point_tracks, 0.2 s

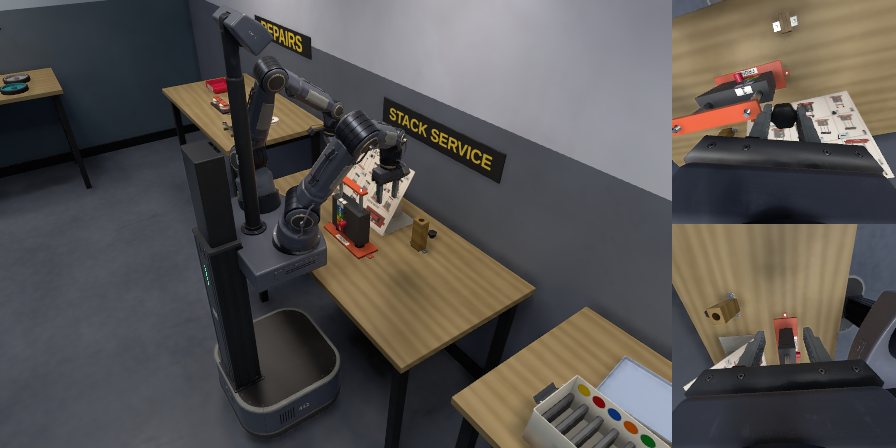R 176 -94 1608, -1 81 59, -83 32 -45, 54. L -13 -249 1854, 0 81 58, -25 -56 79, 34. Base. Camera 1897, 0 -81 -58
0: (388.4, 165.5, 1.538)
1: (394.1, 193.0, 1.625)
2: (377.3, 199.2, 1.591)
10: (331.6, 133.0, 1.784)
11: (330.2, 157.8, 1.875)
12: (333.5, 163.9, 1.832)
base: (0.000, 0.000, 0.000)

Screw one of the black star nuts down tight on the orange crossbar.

10: (337.3, 129.7, 1.739)
11: (335.4, 155.6, 1.827)
12: (339.2, 161.1, 1.790)
